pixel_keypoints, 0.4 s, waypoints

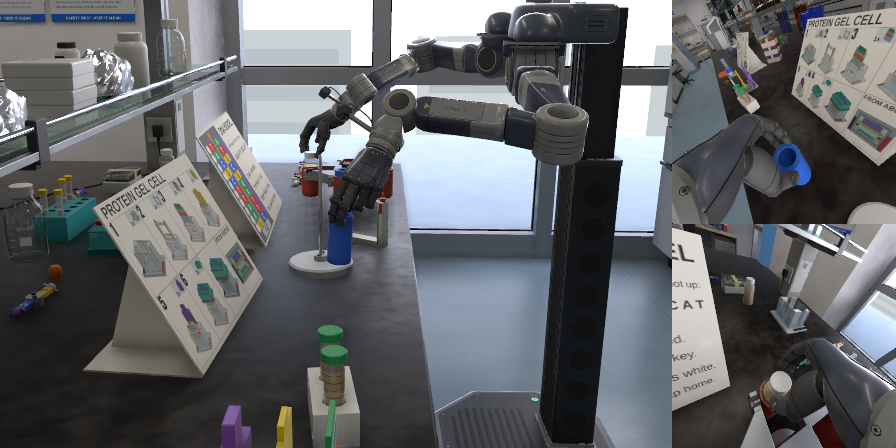R -72 -210 2159, -30 94 14, -61 -30 73, 43, tips 14 17 124, 23 76 125, 5 75 126, -10 42 58, -22 41 52. L 12 -16 1413, -32 90 31, 30 -21 93, 37, tips 16 -20 124, 25 -72 125, 6 -72 125, -10 -40 59, -21 -40 53. Base. Camera 545, 0 -96 -28

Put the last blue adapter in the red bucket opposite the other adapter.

R489320501487385495467374508t501478500i500522500m501522500r500499506l501499504 L531331523517415521507419534t505456482i497523493m500522491r500499498l500499498 B500500500
